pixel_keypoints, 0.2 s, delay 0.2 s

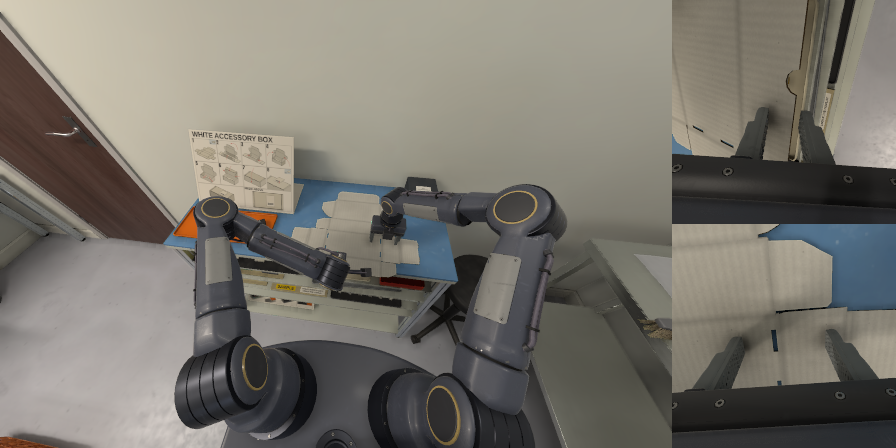R 179 61 841, 1 57 82, 99 11 -9, 80. L 10 157 774, 7 17 98, -13 98 -16, 30. Base. Head 8 50. Camera 703, 0 -64 -77

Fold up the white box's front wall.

R552497507531522507561527506 L500560497502570497504548498
